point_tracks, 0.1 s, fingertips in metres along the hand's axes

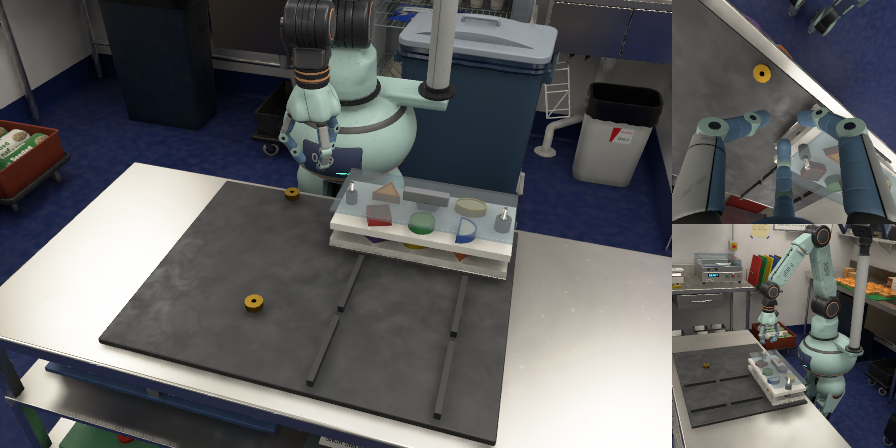R -38 -123 1122, 2 81 59, 99 7 -13, 36, tips 0 -26 145, 22 13 145, -22 13 145. Base. Camera 711, 0 -79 -61
0: (312.2, 97.4, 1.051)
1: (300.0, 156.3, 1.125)
2: (329.5, 158.1, 1.118)
3 thumb: (0.000, -0.026, 0.145)
4 index: (0.022, 0.013, 0.145)
5 middle: (-0.022, 0.013, 0.145)
base: (0.000, 0.000, 0.000)

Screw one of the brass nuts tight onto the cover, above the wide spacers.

0: (293.0, 109.9, 1.085)
1: (282.5, 165.5, 1.160)
2: (309.0, 167.3, 1.155)
3 thumb: (0.000, -0.026, 0.146)
4 index: (0.022, 0.013, 0.146)
5 middle: (-0.022, 0.013, 0.146)
